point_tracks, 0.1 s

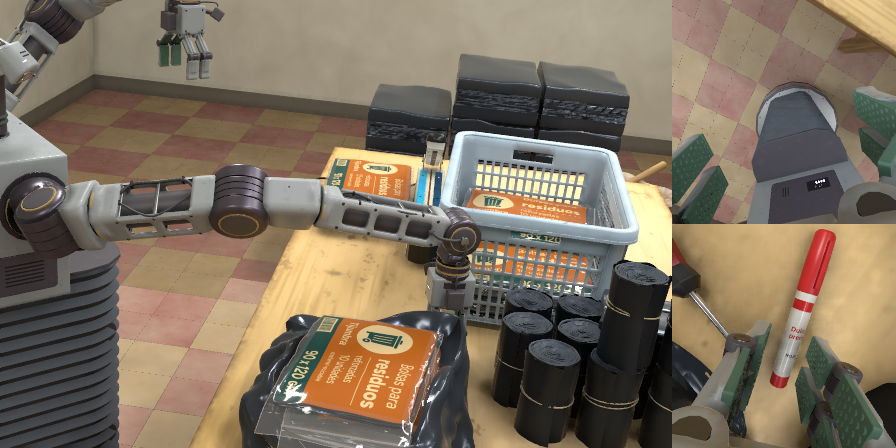R 205 227 1819, -7 92 38, 99 2 14, 35. L -326 -325 2024, -8 92 38, 60 35 -72, 112. Camera 1713, 8 -92 -38
0: (449.2, 285.0, 1.774)
1: (427.9, 341.1, 1.815)
2: (455.7, 341.1, 1.823)
10: (183.8, 14.7, 1.979)
11: (197.8, 78.5, 1.976)
12: (167.9, 64.1, 2.071)

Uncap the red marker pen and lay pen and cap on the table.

0: (449.4, 285.8, 1.774)
1: (428.1, 341.9, 1.815)
2: (455.9, 342.0, 1.823)
10: (183.6, 15.6, 1.979)
11: (197.7, 79.3, 1.977)
12: (167.8, 64.9, 2.072)
